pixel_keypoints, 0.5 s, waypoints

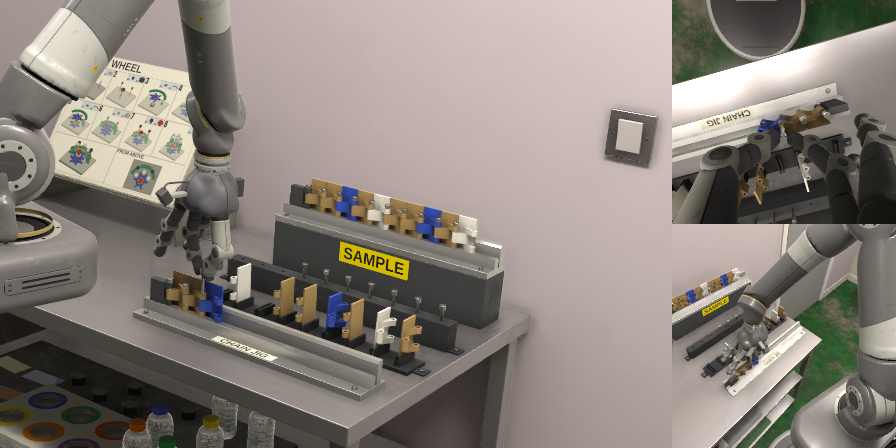R -228 71 1934, -12 93 34, -60 -34 72, 7, tips 0 -17 175, 30 100 175, 0 13 177, -30 103 173. Base. Camera 775, 8 -95 -29

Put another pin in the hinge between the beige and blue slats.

R374457497374560497363548500t500496500i500501500m500504501r500501500 B500500500
